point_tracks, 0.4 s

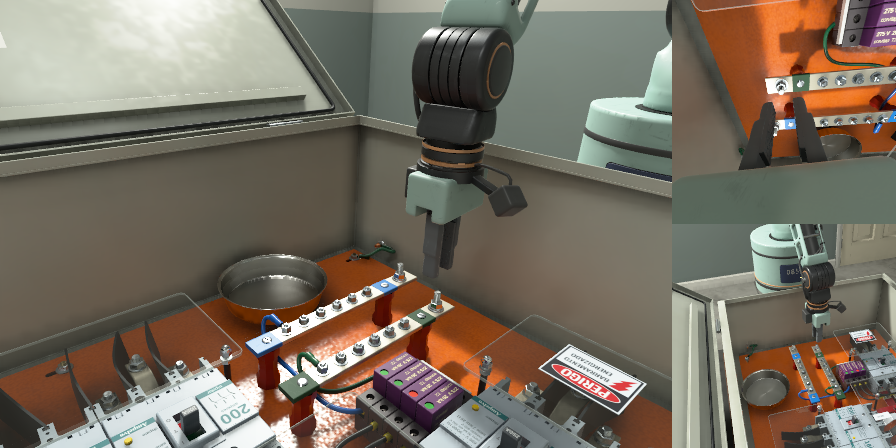R 118 61 541, -2 92 39, -69 27 -68, 20. Camera 1005, 2 -92 -39
0: (448.0, 176.4, 0.494)
1: (444.7, 269.4, 0.554)
2: (426.3, 281.1, 0.527)

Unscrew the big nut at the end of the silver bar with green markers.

0: (447.7, 201.5, 0.505)
1: (443.9, 289.9, 0.566)
2: (427.4, 302.4, 0.539)
